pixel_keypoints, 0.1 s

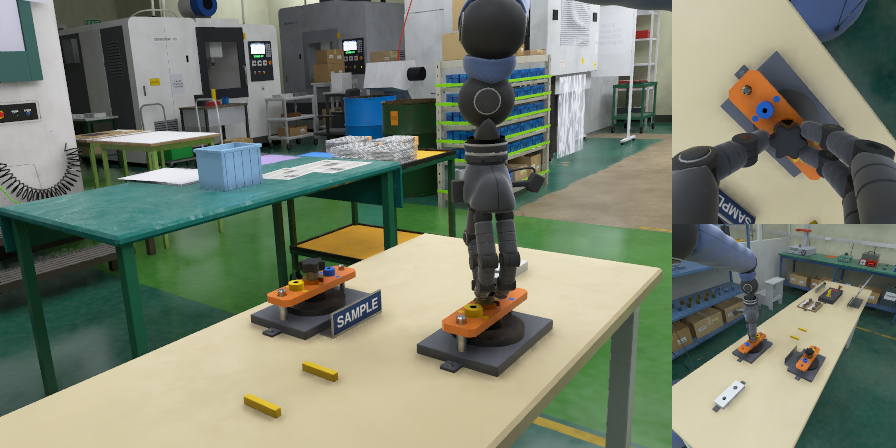R 224 82 917, 6 97 24, 6 24 -97, 32, tips 0 -27 176, 15 27 177, -15 28 178. Base. Camera 417, -6 -97 -25

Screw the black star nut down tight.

R648463500650573492647586510t500526489i500480493m500477492
